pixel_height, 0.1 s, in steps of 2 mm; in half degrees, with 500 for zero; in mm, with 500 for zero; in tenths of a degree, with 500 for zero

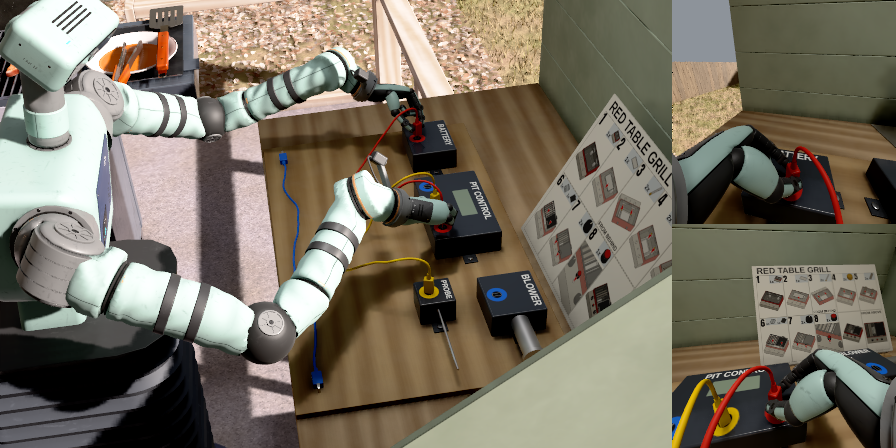R 114 970 1303, 28 69 67, 93 0 -38, 5, tips 13 26 104, 13 51 105, 6 37 55. L 90 969 1615, 44 69 -57, -79 0 -61, 5, tips 13 -26 104, 13 -51 105, 6 -37 55. Base. Camera 1936, -5 60 80, 100 8 0

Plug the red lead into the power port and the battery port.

R441217481500500500495t501505499i500495499m500500500 L415125482500500500495t501495499i500505499m500500500 B500500500
